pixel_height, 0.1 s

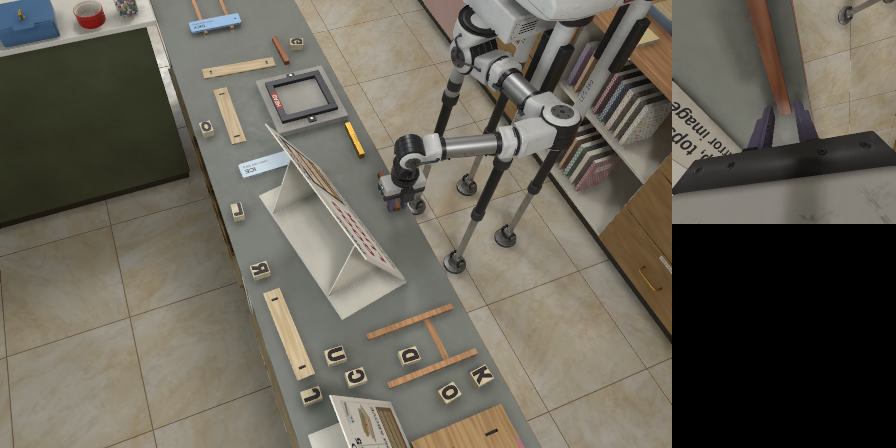R 211 1193 816, 0 100 0, 95 0 32, 28. Base. Camera 1212, 3 84 53, 100 -4 0

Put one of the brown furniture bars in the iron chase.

R396204022500500500500
